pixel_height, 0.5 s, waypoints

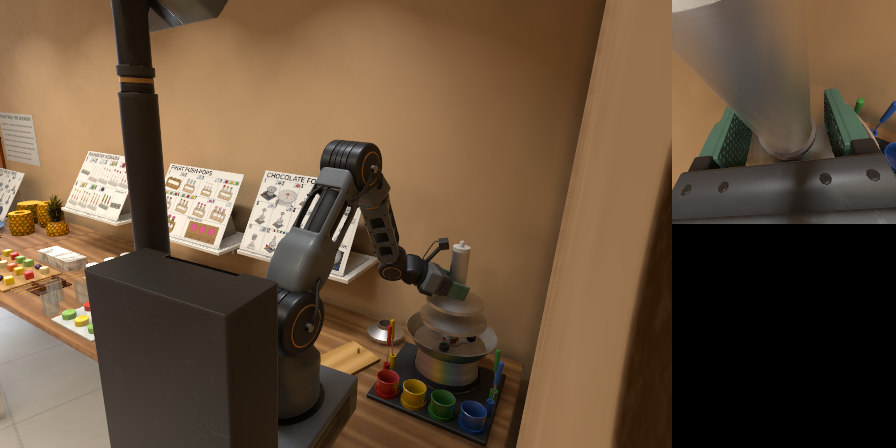R 335 446 980, 94 34 6, 6 0 -100, 69. Base. Camera 727, 1 28 96, 100 -4 0

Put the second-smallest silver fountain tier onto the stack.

R437279293500495500502 B500500500
